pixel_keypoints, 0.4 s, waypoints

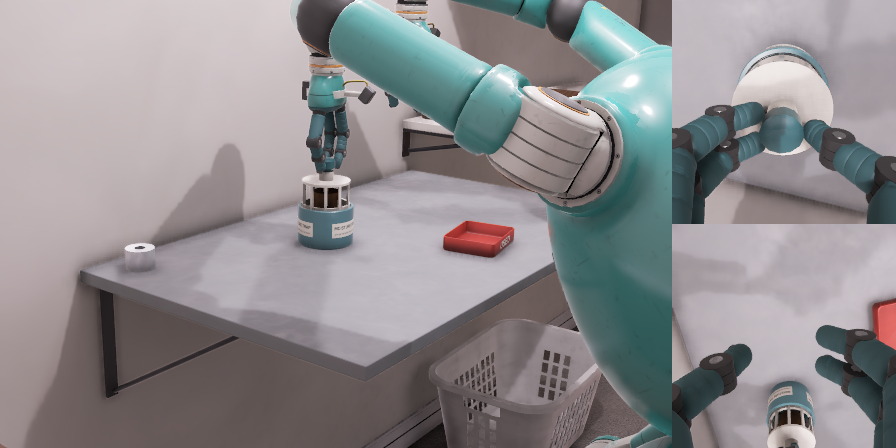R 133 -228 1701, -2 96 28, 77 19 -60, 43, tips 0 -31 145, 12 29 146, -12 29 146. L -17 -106 1547, -2 96 28, -38 26 -89, 25, tips 0 22 145, 12 -21 146, -12 -19 146. Base. Camera 1206, 2 -96 -28

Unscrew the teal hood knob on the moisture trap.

R573218500555313501585318499t500500500i500500500m500500500 L490297500474404507504401493t500505500i500495500m500494500 B500500500
